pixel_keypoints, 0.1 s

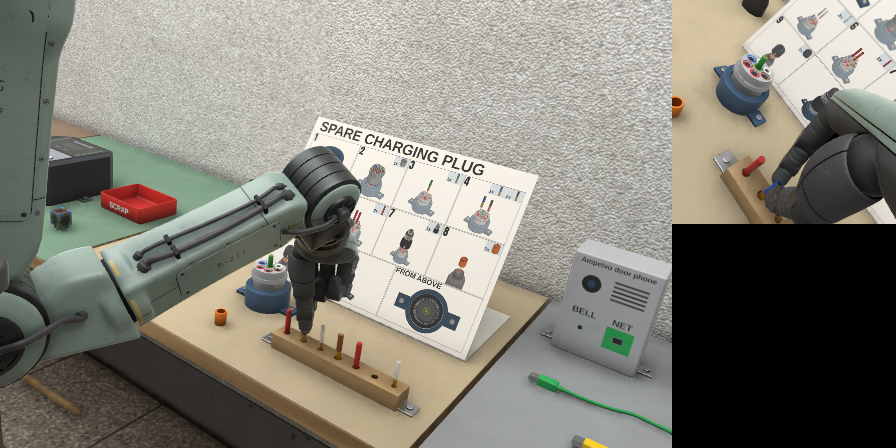R -39 129 876, -11 93 36, 18 -33 92, 0, tips 20 46 148, 22 68 150, 8 52 86, -13 49 77. Camera 504, 12 -93 -36

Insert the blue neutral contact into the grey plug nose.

R481510496t501510497i501490497m500500496r500500497
